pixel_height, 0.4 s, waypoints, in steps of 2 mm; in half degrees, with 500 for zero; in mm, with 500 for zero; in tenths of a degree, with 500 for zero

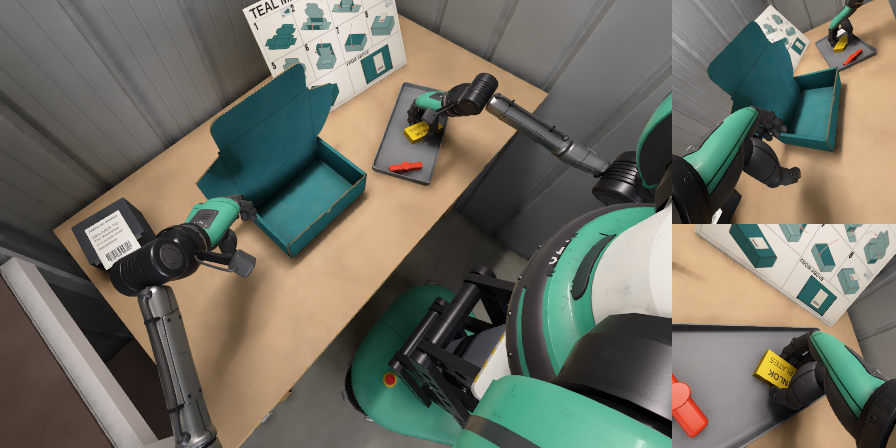R 219 683 603, 0 100 -1, -49 0 87, 41, tips 15 17 124, 21 74 126, 4 74 125, -12 73 122, -28 90 109. L -170 543 234, 12 99 9, -11 10 -99, 60, tips 15 -10 124, 21 -84 125, 4 -84 125, -12 -85 122, -27 -87 109. Base. Camera 1504, -1 90 43, 100 1 0

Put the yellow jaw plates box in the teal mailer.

R420124419500497500485t500505499i500498500m500498500r500499500l500500500 L244234481500500500501t500500500i500500500m500500500r500499500l500500500 B500500500
